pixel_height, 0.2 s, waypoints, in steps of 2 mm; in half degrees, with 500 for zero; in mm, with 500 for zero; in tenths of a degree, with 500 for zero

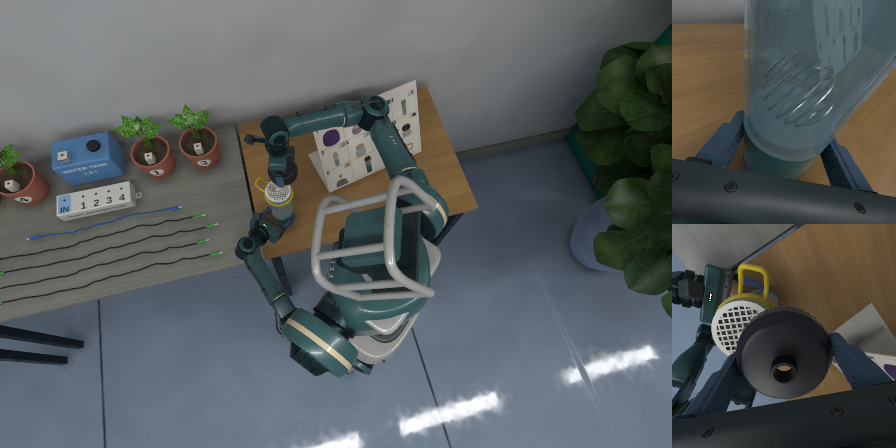R -136 1102 630, 0 100 1, 3 -1 100, 91. L -153 1329 581, 51 36 78, 84 -1 -54, 73. Base. Camera 2194, 3 93 38, 100 -3 0

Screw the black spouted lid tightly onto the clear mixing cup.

R280180541499478499491 L282212433500499500492 B500500500
